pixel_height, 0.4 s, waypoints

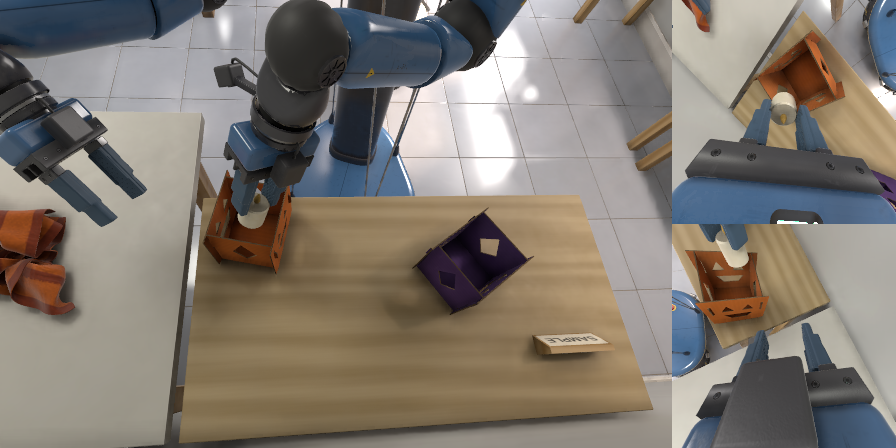R -248 439 206, 55 68 -49, -27 -41 -87, 50. L -74 444 220, -30 93 -23, 76 38 52, 36. Base. Camera 620, 7 92 38, 100 -8 0

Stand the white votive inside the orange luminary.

L244188176500498502495 B500500500
